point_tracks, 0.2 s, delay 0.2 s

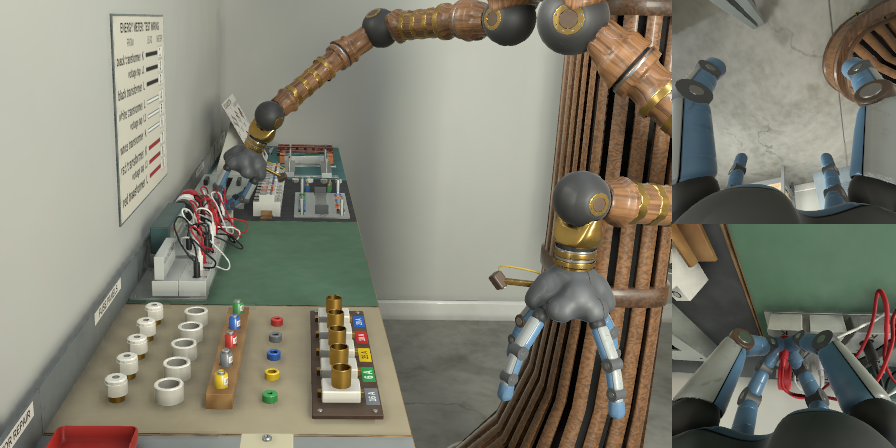R -311 -59 2216, -46 84 29, -63 -8 -77, 7, tips 0 -11 174, 12 0 174, 0 16 176, -15 -4 175. L 349 236 1212, -3 97 26, -47 -24 85, 195, tips 0 110 179, 110 0 179, 0 -110 179, -110 0 179. Base. Camera 576, 3 -97 -25
0: (243.2, 166.0, 2.181)
1: (228.7, 202.8, 2.227)
2: (221.5, 201.9, 2.206)
3: (0.000, -0.011, 0.174)
4: (0.012, 0.000, 0.174)
5: (0.000, 0.016, 0.176)
6: (-0.015, -0.004, 0.175)
10: (568.5, 302.4, 1.181)
11: (513.9, 349.1, 1.303)
12: (614.2, 405.6, 1.121)
13: (0.000, 0.110, 0.179)
14: (0.110, 0.000, 0.179)
15: (0.000, -0.110, 0.179)
16: (-0.110, 0.000, 0.179)
base: (0.000, 0.000, 0.000)

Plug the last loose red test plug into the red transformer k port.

0: (243.0, 170.4, 2.184)
1: (227.9, 207.0, 2.227)
2: (222.6, 206.4, 2.212)
3: (0.000, -0.003, 0.168)
4: (-0.008, 0.000, 0.161)
5: (0.000, -0.007, 0.161)
6: (0.007, 0.000, 0.162)
10: (568.2, 301.9, 1.182)
11: (513.7, 348.7, 1.304)
12: (613.9, 405.0, 1.121)
